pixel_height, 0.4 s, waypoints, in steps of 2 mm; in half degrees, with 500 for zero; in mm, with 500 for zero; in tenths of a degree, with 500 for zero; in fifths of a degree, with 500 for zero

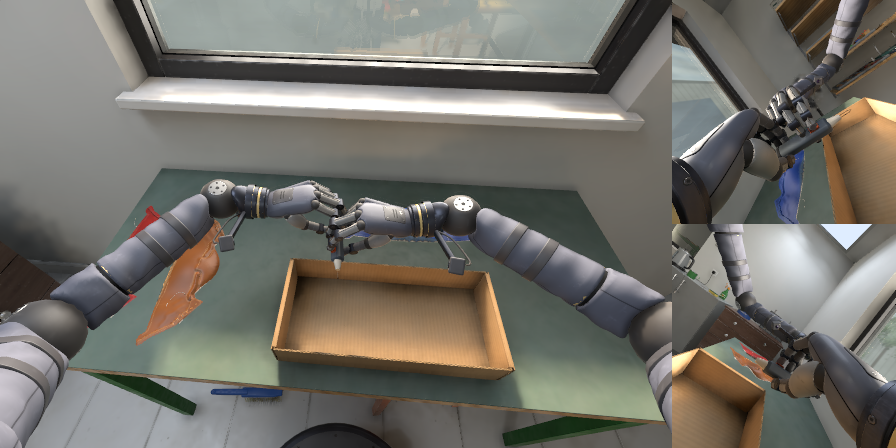R 8 468 336, -71 71 -2, -70 -71 -3, 19, tips 16 31 127, 24 67 124, 4 63 121, -10 40 66, -21 39 59. L -4 470 386, 71 71 0, -71 71 -1, 16, tips 15 -32 123, 19 -63 125, 3 -63 125, -13 -58 121, -27 -60 109. Base. Head 0 50. Camera 1421, 0 77 64, 100 0 0

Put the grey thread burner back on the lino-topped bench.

R339246476500500500528t499485497i500514501m501514503r500500501l500500501 L333226476500500500486t504469486i501520493m501512495r500500500 B500500500
